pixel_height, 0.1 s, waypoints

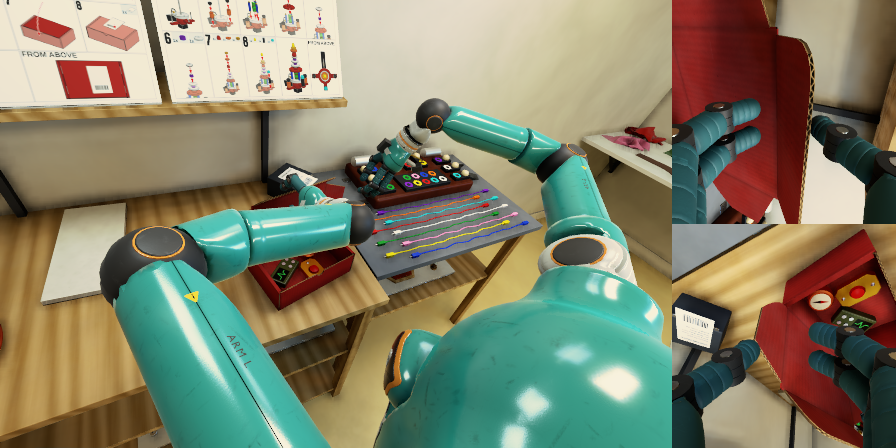R 147 462 686, -44 89 10, 2 12 -99, 36, tips 0 -27 145, 12 26 147, -12 26 146. L -42 447 562, -53 44 73, -24 -90 36, 35, tips 0 27 146, 12 -25 147, -12 -26 147. Base. Camera 701, 10 66 74, 99 -15 0

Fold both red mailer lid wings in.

R364182240500501500499t500500500i500500500m500500500 L289199262500500500501t500501499i500500500m500500500 B500500500
